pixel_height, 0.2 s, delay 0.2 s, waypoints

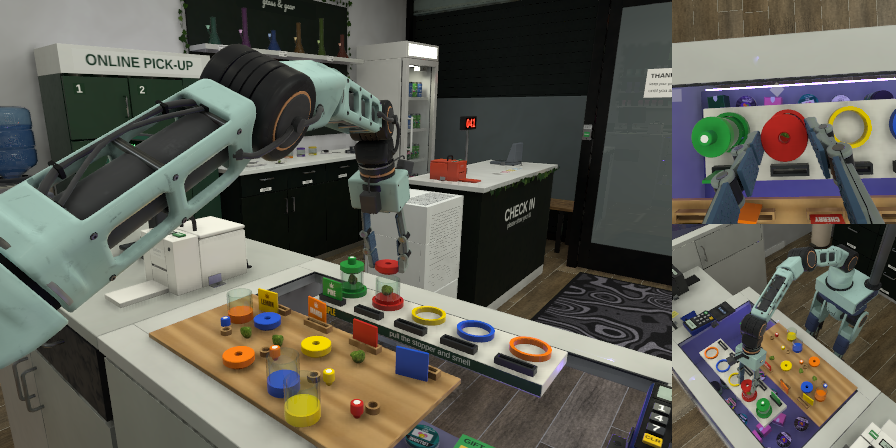R 100 295 863, 14 96 24, 87 0 -50, 51. Base. Camera 420, 0 25 97, 100 1 0

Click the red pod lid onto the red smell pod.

R388259121501500500490 B500500500
